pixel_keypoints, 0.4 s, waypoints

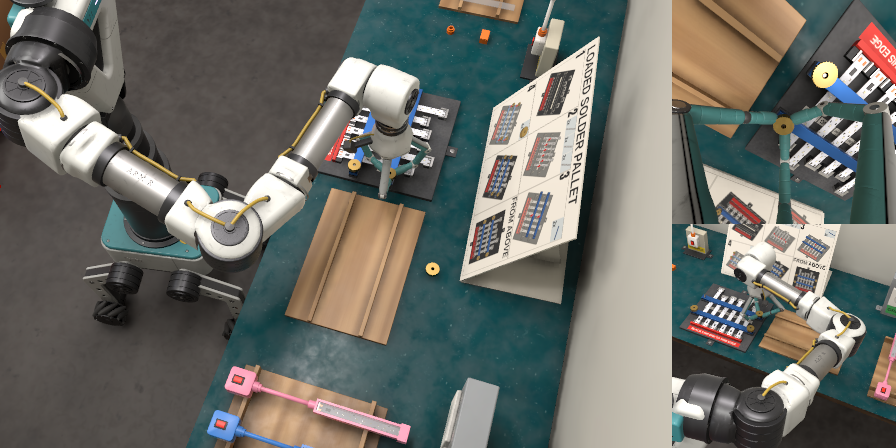R 110 -88 1440, 4 46 89, 21 -87 44, 19, tips 0 -16 166, 13 8 166, -13 9 167. Base. Camera 1253, -4 -46 -89

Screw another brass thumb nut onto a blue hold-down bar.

R552387499546437505557433494t500513492i487491492m514490492 B500500500
